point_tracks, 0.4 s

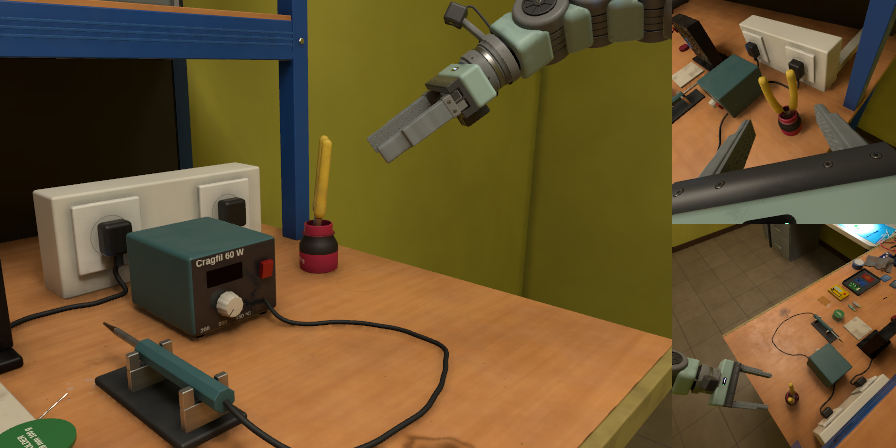R 63 -103 778, -80 59 9, -9 -26 96, 78. Base. Camera 269, 0 -97 -26
0: (458.0, 88.3, 0.767)
1: (389.4, 149.8, 0.730)
2: (377.0, 139.5, 0.825)
base: (0.000, 0.000, 0.000)

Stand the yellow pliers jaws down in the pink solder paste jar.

done
